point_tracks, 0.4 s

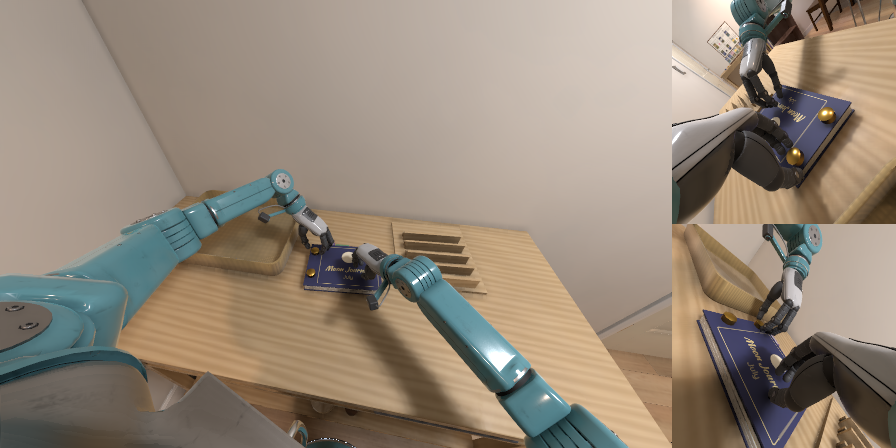R 71 127 629, -13 53 84, -42 -80 44, 20, tips 15 30 124, 21 65 126, 4 65 125. L -63 72 691, 0 74 67, -94 -22 25, 32, tips 16 -22 124, 24 -70 126, 6 -70 125. Base. Head 28 42. Camera 559, 0 -75 -67
0: (371.5, 250.1, 0.529)
1: (363.4, 274.7, 0.621)
2: (356.9, 262.2, 0.638)
3: (0.015, 0.030, 0.124)
4: (0.021, 0.065, 0.126)
5: (0.004, 0.065, 0.125)
10: (312.0, 216.5, 0.611)
11: (306.8, 244.1, 0.698)
12: (322.5, 248.4, 0.685)
13: (0.016, -0.022, 0.124)
14: (0.024, -0.070, 0.126)
15: (0.006, -0.070, 0.125)
base: (0.000, 0.000, 0.000)
head: (0.488, 0.732)

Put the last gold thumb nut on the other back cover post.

0: (370.7, 255.6, 0.540)
1: (364.3, 281.8, 0.628)
2: (355.4, 264.5, 0.653)
3: (0.018, 0.015, 0.126)
10: (308.0, 220.4, 0.600)
11: (303.5, 248.0, 0.687)
12: (318.7, 252.2, 0.674)
13: (0.015, -0.024, 0.124)
14: (0.024, -0.069, 0.125)
15: (0.007, -0.070, 0.125)
head: (0.485, 0.733)
